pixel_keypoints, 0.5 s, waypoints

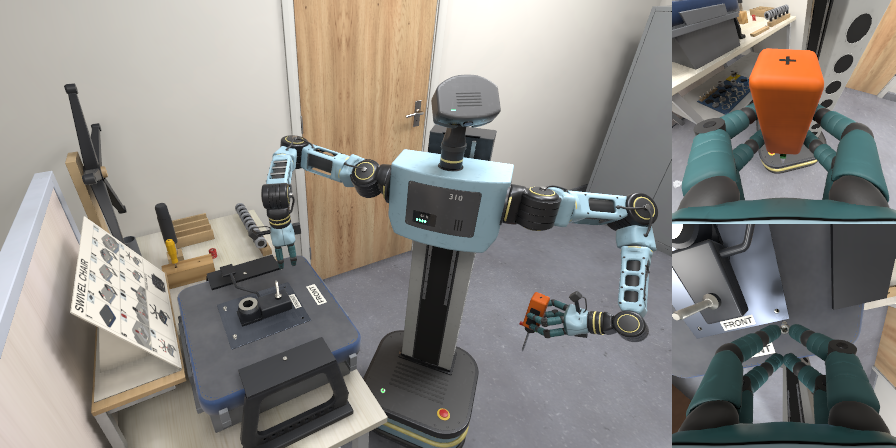R -146 110 1132, 6 84 54, -24 -51 82, 7, tips 19 -11 131, 19 13 132, -19 6 131, -19 -8 131. L 578 267 1109, -71 5 70, 62 -42 66, 35, tips 18 27 130, 19 -24 130, -19 -25 130, -19 26 131. Base. Camera 1635, -2 -85 -52

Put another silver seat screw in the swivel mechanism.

R468552418472607424470601419t500502499i500497499m500499499r500501499 L745644499698630495695642504t500472489i504539479m504541476r504461481 B500500500
